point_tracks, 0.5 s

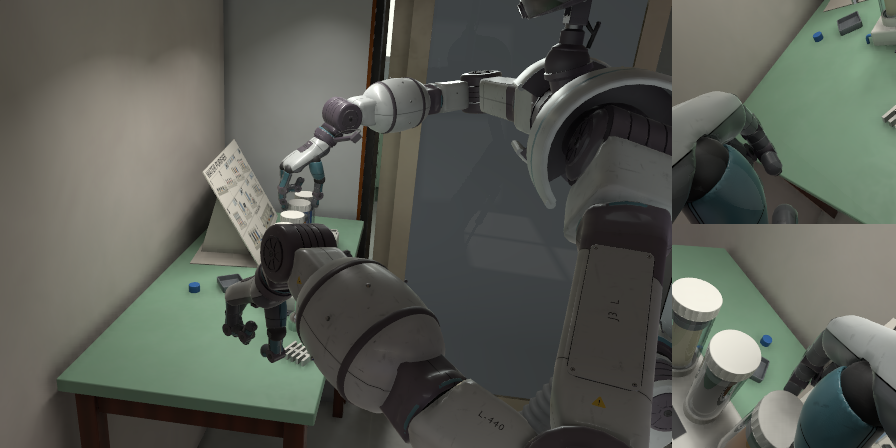R -95 -57 1475, -5 94 34, -93 8 -37, 39, tips 21 17 153, 21 98 155, 9 55 91. L -135 211 939, -6 94 35, 74 27 -62, 18, tips 24 -31 133, 25 -86 136, 9 -54 93. Base. Camera 663, 6 -94 -34
0: (300.1, 156.2, 1.434)
1: (309.3, 200.4, 1.485)
2: (287.9, 201.9, 1.464)
3: (0.021, 0.017, 0.153)
4: (0.021, 0.098, 0.155)
5: (0.009, 0.055, 0.091)
10: (254.3, 284.7, 0.898)
11: (261.2, 354.2, 0.928)
12: (246.3, 344.8, 0.951)
13: (0.024, -0.031, 0.133)
14: (0.025, -0.086, 0.136)
15: (0.009, -0.054, 0.093)
base: (0.000, 0.000, 0.000)

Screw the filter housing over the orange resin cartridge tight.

0: (299.2, 156.0, 1.434)
1: (304.0, 198.4, 1.499)
2: (292.0, 203.8, 1.450)
3: (0.021, 0.018, 0.153)
4: (0.022, 0.098, 0.155)
5: (0.009, 0.055, 0.093)
10: (254.0, 284.8, 0.898)
11: (261.0, 354.4, 0.928)
12: (246.1, 345.0, 0.951)
14: (0.025, -0.085, 0.135)
